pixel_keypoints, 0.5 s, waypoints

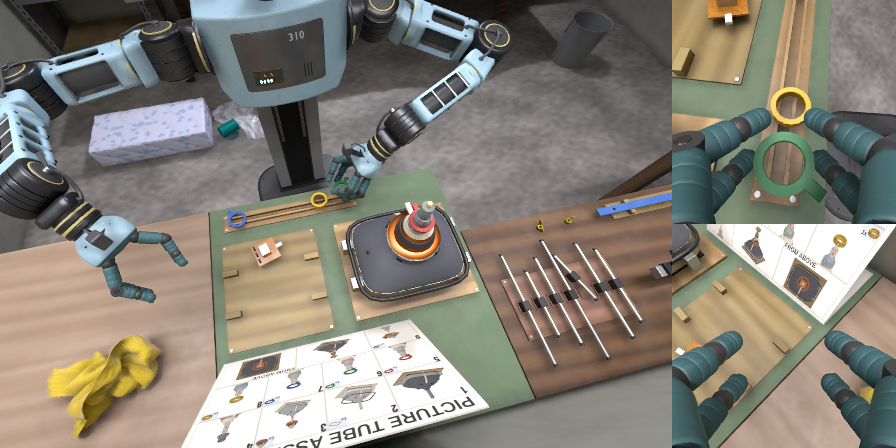R -308 92 538, 61 65 46, -53 76 -36, 58, tips 19 -37 131, 19 37 131, -19 37 131, -19 -37 131. L 4 -95 771, -65 53 55, -34 -84 42, 22, tips 19 22 129, 19 -17 128, -19 -29 131, -19 29 131. Base. Camera 723, -2 -44 -90

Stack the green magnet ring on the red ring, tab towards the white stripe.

R262513500344548502310606498t500500499i500500500m500500500r500499500 L546299237502371247512388249t500500500i500500500m500513497r500487497
